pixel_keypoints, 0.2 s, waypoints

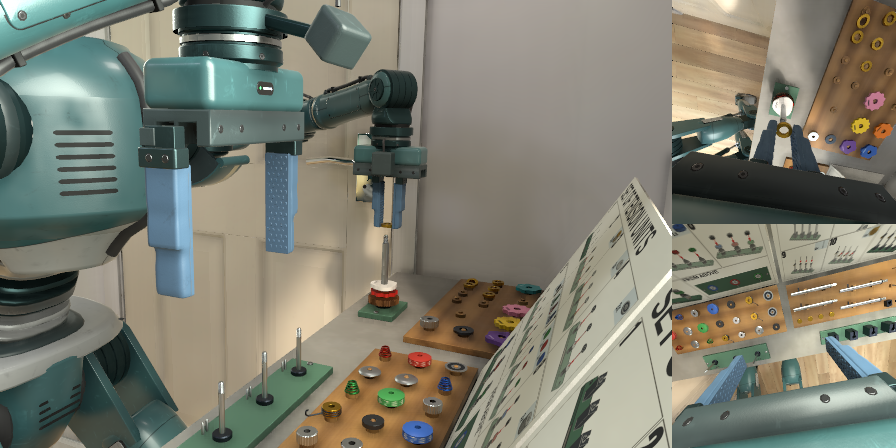R -67 19 380, -2 98 19, -41 16 -90, 110. L 85 -6 939, -2 98 19, 91 10 -39, 21. Base. Camera 326, 2 -98 -19

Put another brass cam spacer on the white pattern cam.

R396264500 L552390502557501504541499499 B500500500
